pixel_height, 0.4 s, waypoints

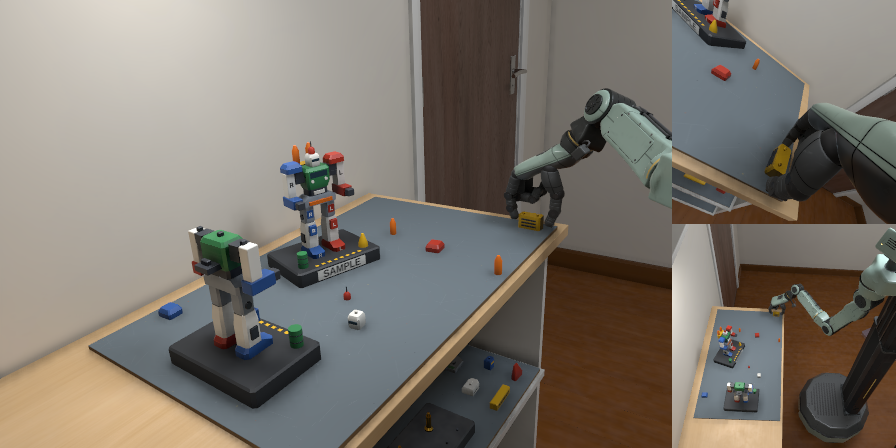R 386 439 1099, -3 100 2, -74 -3 67, 37, tips 19 17 149, 20 94 150, 7 53 90, -13 49 79. Base. Camera 476, -3 36 93, 100 8 0

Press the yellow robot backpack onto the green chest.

R531215034500500500490t500506500i500492500m500500500r500500499 B500500500
